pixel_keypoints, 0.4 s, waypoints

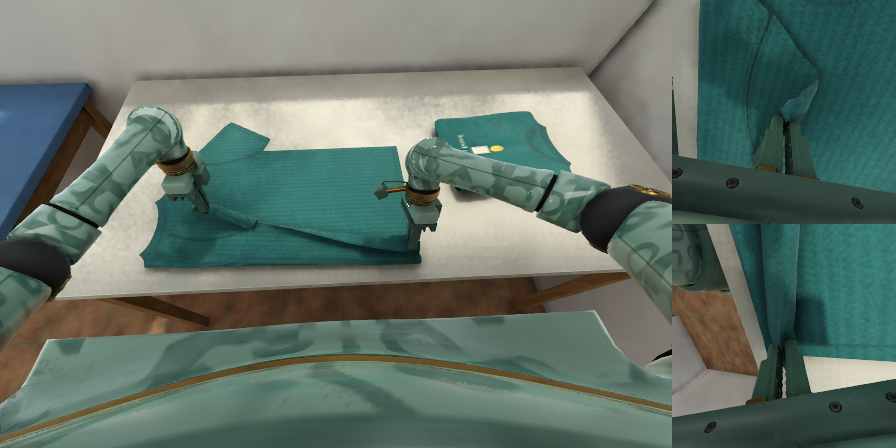R 183 43 640, 2 80 60, -5 -60 80, 6. L -325 -47 651, 1 61 79, -5 -79 61, 5. Base. Camera 1426, 0 -47 -89

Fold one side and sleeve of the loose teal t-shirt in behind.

R586466461578536470575522478 L326419393358471417353487409 B500500500
